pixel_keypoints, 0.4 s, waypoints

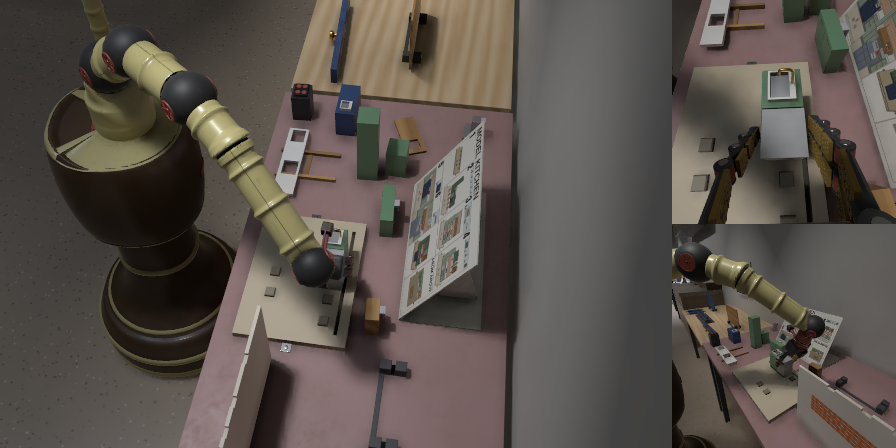R -12 94 1719, 12 3 99, 99 12 -12, 68. Base. Camera 1511, -2 -61 -79

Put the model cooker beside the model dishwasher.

R482554463
